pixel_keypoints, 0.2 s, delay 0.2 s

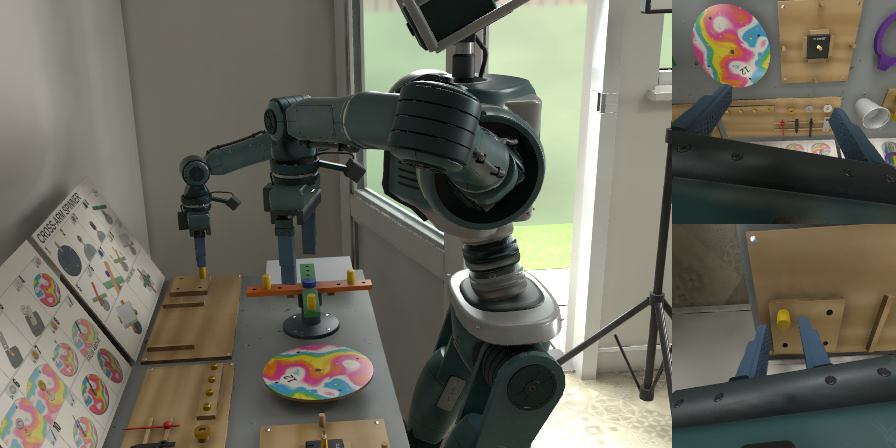R -312 80 1774, 1 95 31, 24 29 -92, 32. L -53 53 1121, 3 95 31, -20 31 -93, 110. Base. Camera 1507, -3 -95 -31

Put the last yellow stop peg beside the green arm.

R362493505365560504367572505 L459434500
